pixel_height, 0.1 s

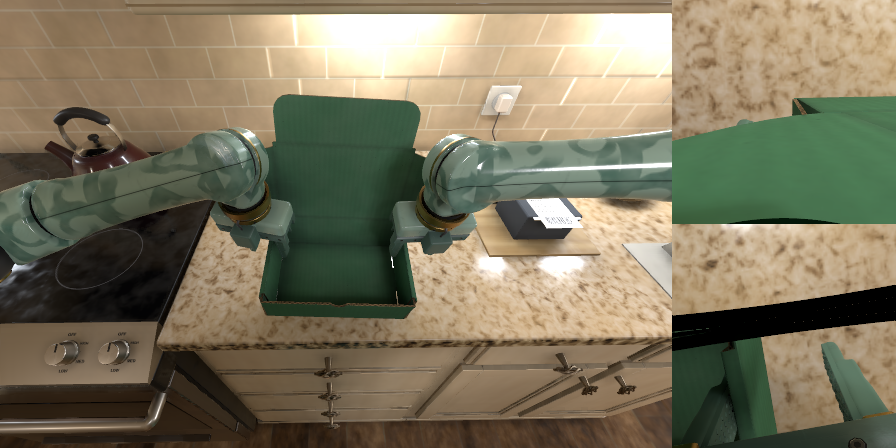R 137 396 325, -5 96 26, 100 3 8, 57. L -121 397 330, 3 98 20, 97 2 -23, 48. Base. Head 0 46. Camera 511, 0 72 70, 100 0 0

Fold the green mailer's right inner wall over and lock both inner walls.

R411248098500500499498 L270246098500501500498 B500500500
